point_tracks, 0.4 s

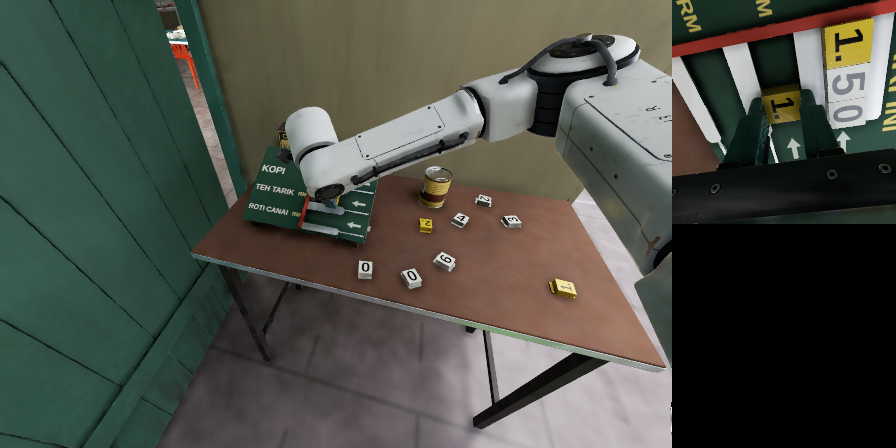R -8 -66 629, 13 31 94, 24 -93 27, 31. Base. Head -49 43. Camera 477, 0 -73 -68
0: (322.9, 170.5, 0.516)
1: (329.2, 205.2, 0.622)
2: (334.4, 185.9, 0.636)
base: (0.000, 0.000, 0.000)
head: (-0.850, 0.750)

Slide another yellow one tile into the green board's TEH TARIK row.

0: (304.4, 167.5, 0.524)
1: (314.2, 200.4, 0.631)
2: (318.6, 185.0, 0.642)
head: (-0.848, 0.751)
